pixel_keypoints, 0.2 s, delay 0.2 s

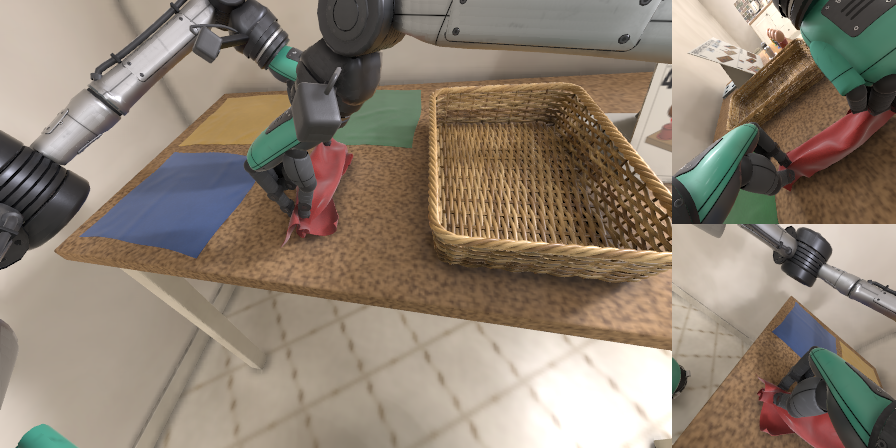R -53 -19 356, 14 67 73, -97 -7 25, 0, tips 14 37 125, 17 52 126, 7 45 63, -10 43 56, -22 42 51. L -20 -147 461, 14 66 74, -97 -6 25, 0, tips 14 -36 125, 18 -51 126, 6 -45 63, -10 -43 56, -22 -42 51. Base. Head 22 28. Camera 1097, -14 -66 -73

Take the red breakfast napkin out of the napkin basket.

R421376567458492552445490551t502516495i502485495m500500500r500500500l501500500 L464278551473385542487385540t502485495i501514495m500501501r500500500l501501500 B500500500 E500500
